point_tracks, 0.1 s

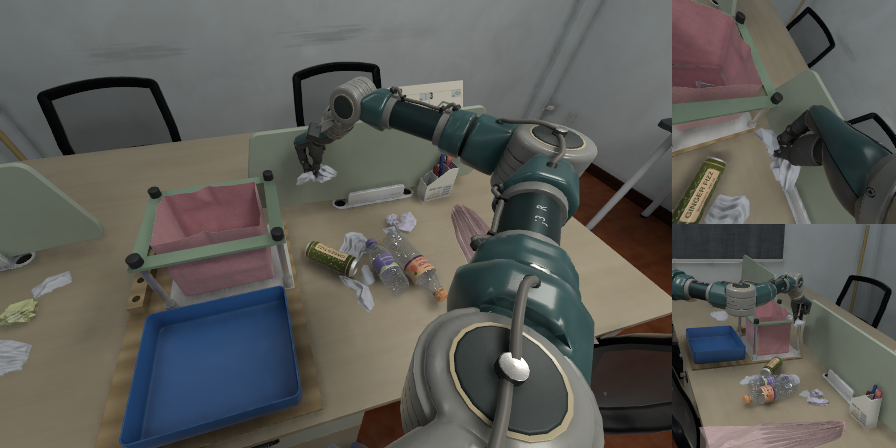R -59 -128 708, 0 70 71, -82 -41 41, 0, tips 14 40 126, 24 50 126, 6 52 126, -10 43 56, -22 41 51. Base. Head -50 45. Camera 1404, 0 -70 -71
0: (307.8, 125.8, 0.623)
1: (314.4, 172.8, 0.704)
2: (308.1, 170.1, 0.712)
3: (0.014, 0.040, 0.126)
4: (0.024, 0.050, 0.126)
5: (0.006, 0.052, 0.126)
6: (-0.010, 0.043, 0.056)
7: (-0.022, 0.041, 0.051)
base: (0.000, 0.000, 0.000)
head: (-0.870, 0.785)

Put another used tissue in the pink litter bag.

0: (305.6, 125.6, 0.620)
1: (312.5, 172.9, 0.702)
2: (306.2, 170.1, 0.710)
3: (0.017, 0.062, 0.118)
4: (0.021, 0.040, 0.122)
5: (0.005, 0.043, 0.121)
6: (-0.011, 0.043, 0.055)
7: (-0.021, 0.041, 0.051)
head: (-0.869, 0.786)
